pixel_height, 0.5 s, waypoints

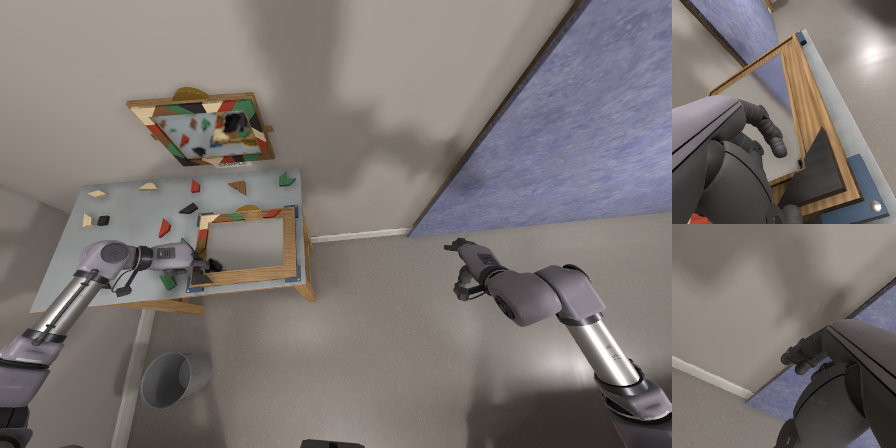R 320 620 155, 0 100 0, 7 0 100, 96, tips 15 -12 123, 26 105 124, 5 106 125, -16 106 122, -40 102 103. L -444 723 176, 1 100 0, -95 1 -32, 28, tips 15 -17 108, 23 -75 110, 5 -44 69, -11 -40 62, -27 -38 56. Base. Head 4 65. Camera 759, 0 91 42, 100 0 0

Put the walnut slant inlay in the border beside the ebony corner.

L193267040500500501499t500500500i500500500m500500504r500500504l500500503 B500500500
